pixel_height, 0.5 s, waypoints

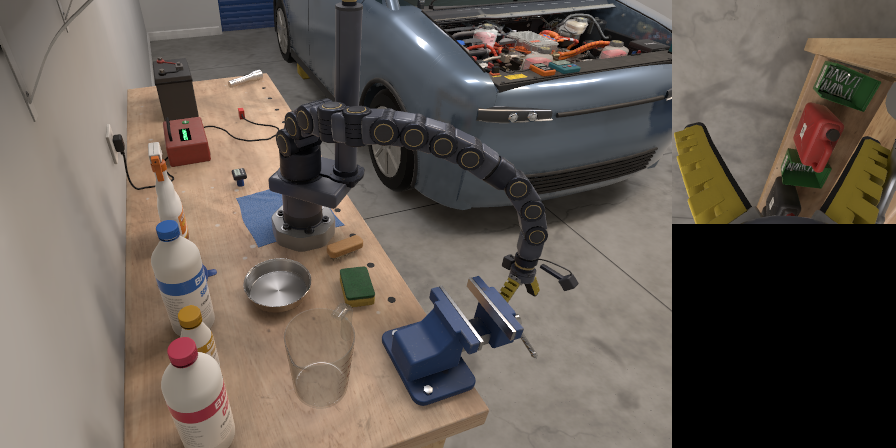R 395 744 681, -3 98 -19, -83 -13 -54, 84. Camera 765, 0 62 79, 100 -1 0

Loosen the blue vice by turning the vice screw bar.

R547306081485503476503
